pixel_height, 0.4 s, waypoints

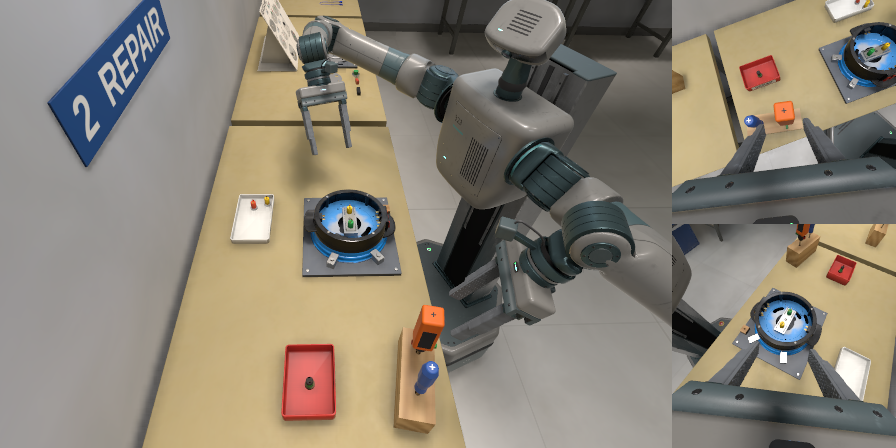R 7 624 863, 22 82 -53, -93 0 -38, 91. L 239 586 328, -42 91 7, 18 1 98, 70. Base. Camera 839, 2 74 67, 100 -3 0

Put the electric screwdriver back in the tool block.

R331146216 L468307273500499500500 B500500500
